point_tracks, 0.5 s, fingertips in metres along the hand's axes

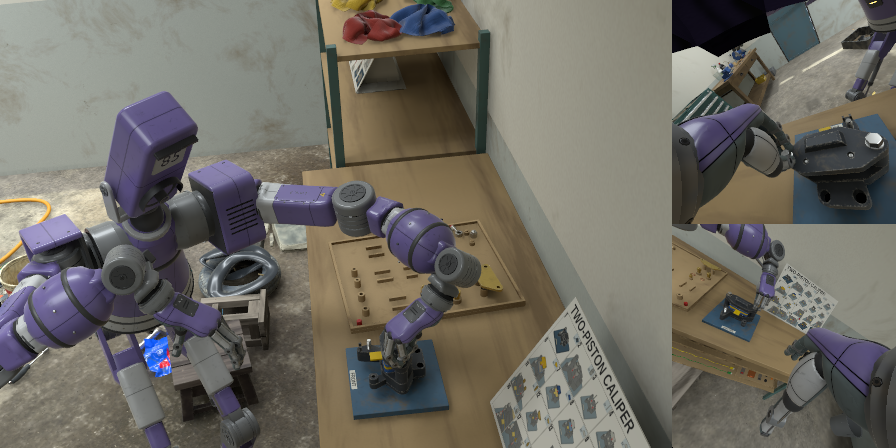R -229 229 1359, 8 83 56, 99 1 -16, 96, tips 15 -12 123, 21 106 124, 4 106 125, -13 107 122. L 133 267 1523, 1 85 53, 90 -24 37, 5, tips 19 -38 123, 24 -58 125, 6 -58 125, -11 -43 55. Base. Camera 2014, -7 -83 -55
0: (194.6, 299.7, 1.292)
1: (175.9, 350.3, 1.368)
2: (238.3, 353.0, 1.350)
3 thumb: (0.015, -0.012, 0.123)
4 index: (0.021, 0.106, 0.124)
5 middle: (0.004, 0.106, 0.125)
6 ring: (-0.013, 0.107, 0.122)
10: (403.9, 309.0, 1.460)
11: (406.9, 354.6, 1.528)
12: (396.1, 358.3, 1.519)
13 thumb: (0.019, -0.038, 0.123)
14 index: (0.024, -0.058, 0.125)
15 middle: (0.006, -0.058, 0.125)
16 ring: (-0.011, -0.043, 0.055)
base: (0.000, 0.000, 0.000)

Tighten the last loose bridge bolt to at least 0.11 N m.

0: (194.4, 299.7, 1.292)
1: (175.6, 350.3, 1.368)
2: (238.0, 353.0, 1.350)
10: (400.7, 305.5, 1.460)
11: (403.4, 349.2, 1.533)
12: (397.9, 359.4, 1.507)
13 thumb: (0.018, -0.032, 0.124)
14 index: (0.024, -0.063, 0.125)
15 middle: (0.006, -0.064, 0.125)
16 ring: (-0.011, -0.043, 0.057)
